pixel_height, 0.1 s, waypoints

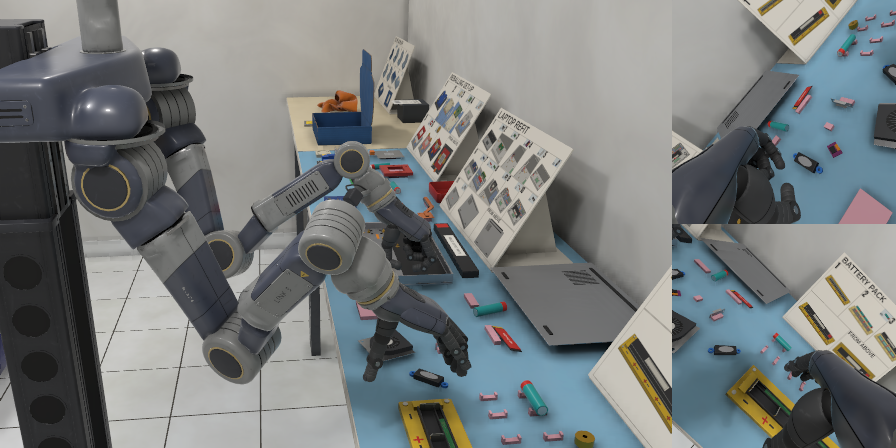R 100 509 789, 0 100 0, 96 0 28, 96, tips 15 -12 123, 21 106 124, 4 106 125, -13 107 122, -28 104 102. L 133 549 1176, 0 100 0, -96 0 27, 10, tips 18 -29 107, 18 -63 108, 6 -44 74, -10 -40 66, -21 -39 60. Base. Camera 620, 0 36 93, 100 0 0

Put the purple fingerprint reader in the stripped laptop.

R411365112500500500500 L412276071500505500498t500498500i500501500m500500500r500500499l500499499 B500500500
